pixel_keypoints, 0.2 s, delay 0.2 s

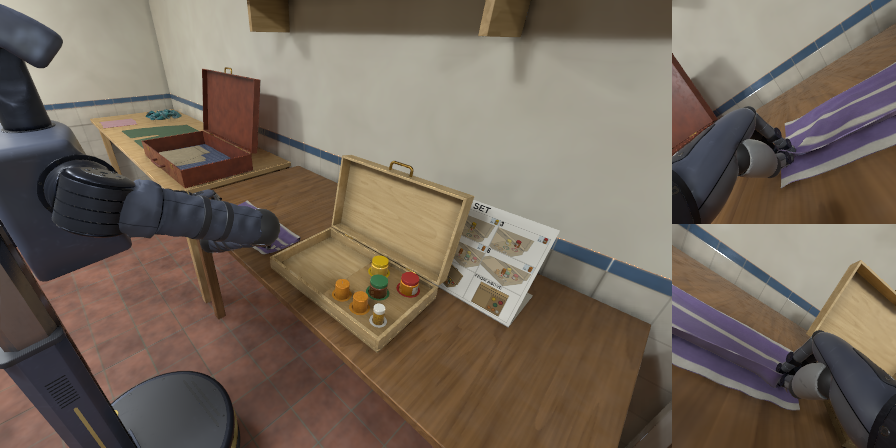R -274 75 1193, 31 51 80, 67 -72 20, 0, tips 11 48 123, 23 49 125, 3 53 127, -12 47 122, -28 49 109. L -520 -69 1426, 43 58 69, -59 76 -27, 0, tips 15 -45 124, 22 -52 126, 3 -46 124, -13 -46 122, -27 -49 109. Base. Camera 708, 2 -86 -51

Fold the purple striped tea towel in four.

R410502497424531497430522499t504500498i498500498m502500498r500506500l500509500 L365448498t500497497i499502498m501494500r500492500l499492501 B500500500
